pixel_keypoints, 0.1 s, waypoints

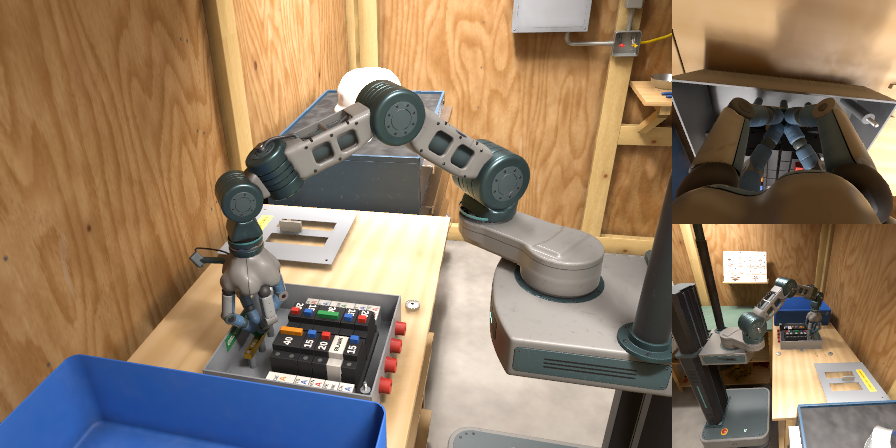R -144 183 1022, 6 88 47, 81 -32 49, 9, tips 0 -14 154, 14 0 154, 0 13 154, -13 0 154. Base. Camera 704, -6 -88 -47

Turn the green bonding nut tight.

R413568502416651504426645500t500497501i499500499m500500499r500500499 B500500500
